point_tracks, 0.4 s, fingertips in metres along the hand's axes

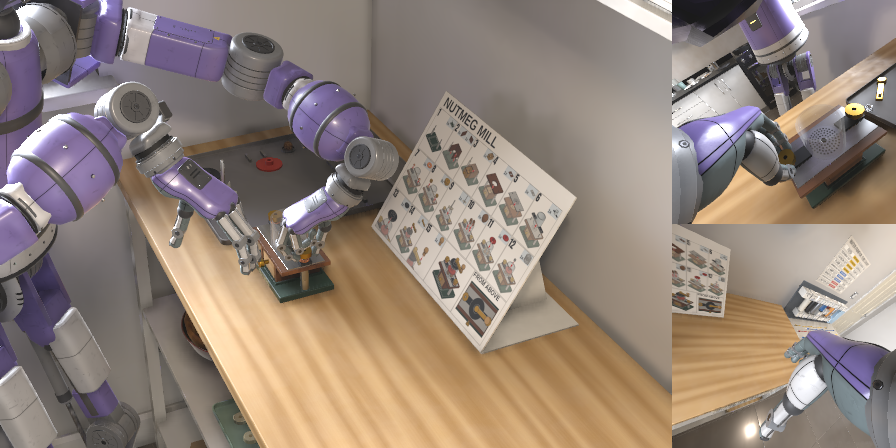R -166 33 1451, 0 85 53, 93 19 -30, 96, tips 15 -12 123, 21 106 124, 4 106 125, -13 107 122. L -55 46 1845, -4 76 65, 97 -13 22, 20, tips 15 -29 124, 23 -65 125, 6 -63 124, -10 -41 58. Base. Camera 1120, 0 -84 -54
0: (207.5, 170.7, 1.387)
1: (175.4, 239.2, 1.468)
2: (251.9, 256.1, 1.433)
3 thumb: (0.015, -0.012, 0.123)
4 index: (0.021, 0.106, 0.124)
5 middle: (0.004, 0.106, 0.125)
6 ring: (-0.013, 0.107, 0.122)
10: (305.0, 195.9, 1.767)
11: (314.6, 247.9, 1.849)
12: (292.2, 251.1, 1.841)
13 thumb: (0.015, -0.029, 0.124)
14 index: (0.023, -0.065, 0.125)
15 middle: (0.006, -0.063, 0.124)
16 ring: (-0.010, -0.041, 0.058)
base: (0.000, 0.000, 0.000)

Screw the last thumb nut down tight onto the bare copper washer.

0: (206.5, 170.0, 1.387)
1: (174.8, 238.6, 1.468)
2: (251.3, 255.2, 1.433)
10: (297.8, 195.2, 1.767)
11: (313.5, 250.6, 1.840)
12: (292.2, 246.6, 1.850)
13 thumb: (0.015, -0.028, 0.124)
15 middle: (0.006, -0.064, 0.124)
16 ring: (-0.009, -0.040, 0.058)
